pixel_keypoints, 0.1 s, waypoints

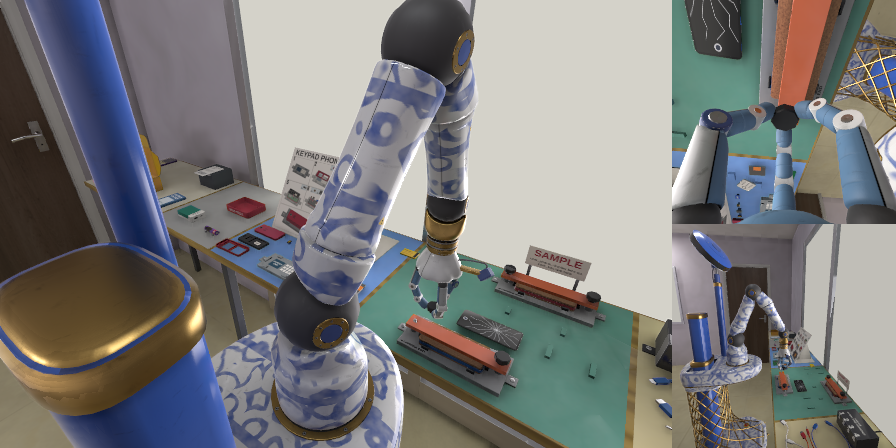R 214 178 763, 3 88 48, -87 26 -42, 22, tips 0 -19 145, 18 11 146, -16 9 146. Base. Camera 623, -3 -88 -48

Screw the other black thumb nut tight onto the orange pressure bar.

R589551507589615504580622510t500527483i464479471m535480471 B500500500
